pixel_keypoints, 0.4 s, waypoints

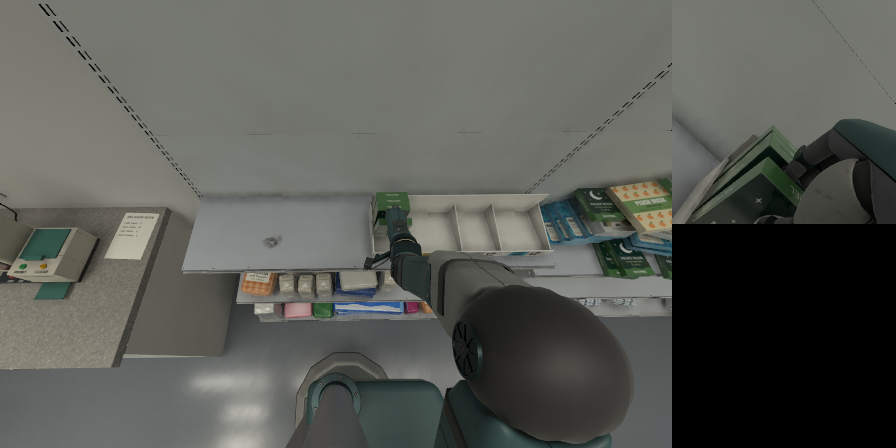R 160 1 757, 8 7 99, 2 -100 6, 17, tips 15 31 124, 21 62 125, 5 63 125. Base. Head 90 62. Camera 890, 0 -47 -88

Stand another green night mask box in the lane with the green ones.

R559494500553506500553492500t500499500i500501500m500501500 E499500
